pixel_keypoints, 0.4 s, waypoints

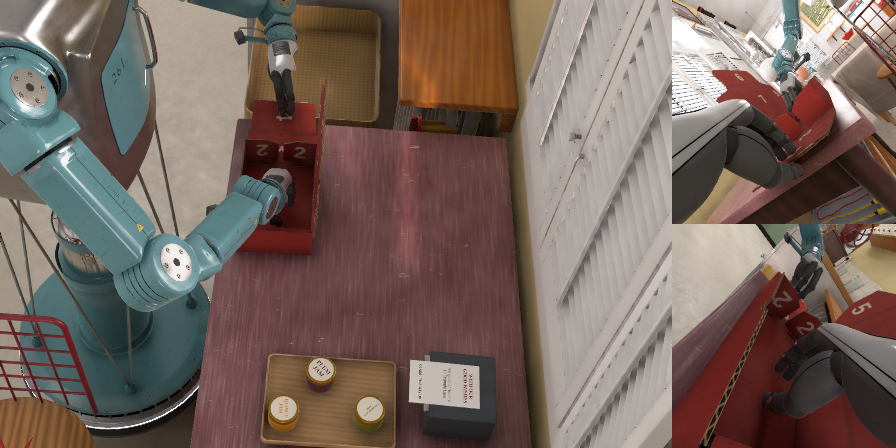R -104 -27 1783, 13 53 84, 22 -84 50, 30, tips 16 23 124, 21 69 125, 4 68 125. L -106 -237 1933, 10 95 29, -15 -27 95, 14, tips 15 -31 125, 21 -59 126, 4 -60 125. Base. Camera 2224, 6 -58 -81

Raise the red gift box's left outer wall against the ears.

R431432503439505502446466505t509490501i500500500m500499500 L443239483448321491449327494t500498499i500502500m500505500
